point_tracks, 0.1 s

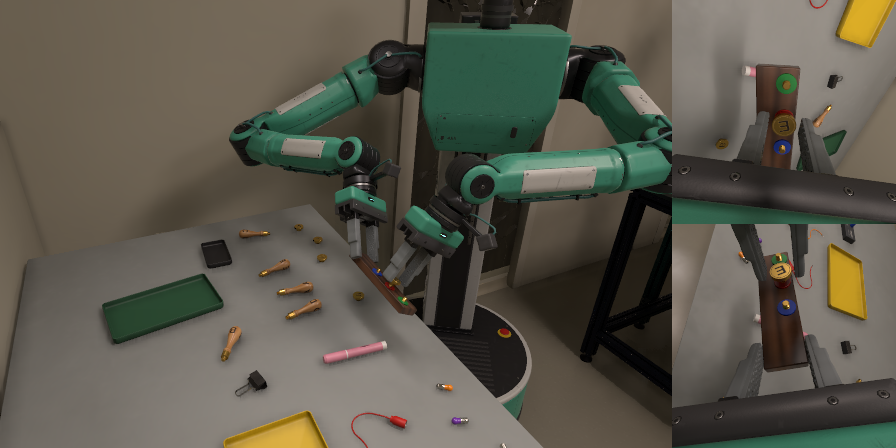R 54 58 925, 4 94 -35, -65 -24 -72, 43. L 109 91 852, -55 80 24, -71 -30 -64, 32. Camera 642, 0 -88 -47
0: (359.8, 195.8, 0.967)
1: (373.3, 256.6, 0.948)
2: (353.2, 250.2, 0.902)
10: (438.6, 220.4, 0.823)
11: (387.9, 271.5, 0.836)
12: (406.3, 278.3, 0.869)

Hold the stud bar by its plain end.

0: (359.7, 195.7, 0.967)
1: (371.8, 256.0, 0.944)
2: (354.8, 250.5, 0.905)
10: (438.1, 221.3, 0.824)
11: (392.1, 276.9, 0.829)
12: (400.7, 274.2, 0.877)
